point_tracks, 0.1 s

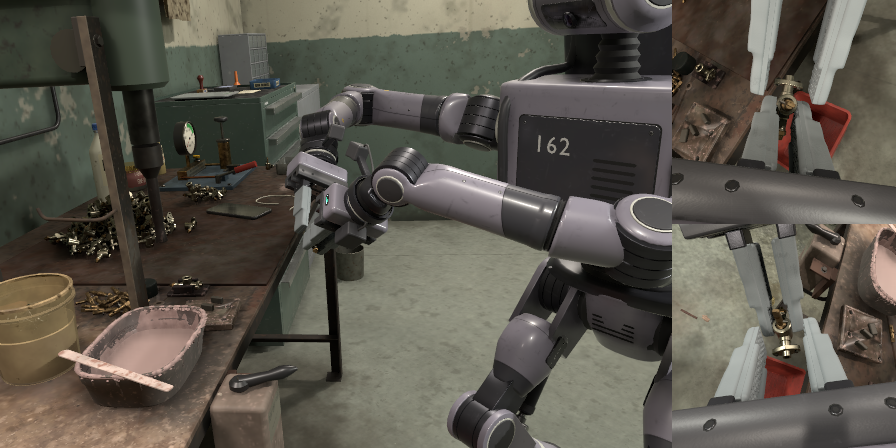R -35 6 895, -3 84 -54, -84 -31 -44, 35. L -30 27 871, -54 42 73, 84 32 44, 15. Camera 386, -5 -95 -31
0: (316.6, 167.2, 0.959)
1: (327.5, 231.6, 0.907)
2: (297.9, 221.1, 0.883)
10: (360.1, 206.3, 0.784)
11: (325.3, 244.0, 0.878)
12: (305.9, 237.0, 0.863)

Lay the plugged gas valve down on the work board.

0: (316.7, 167.3, 0.959)
1: (318.2, 228.4, 0.900)
2: (307.5, 224.6, 0.891)
10: (360.2, 206.3, 0.783)
11: (321.2, 242.4, 0.875)
12: (310.2, 238.5, 0.866)
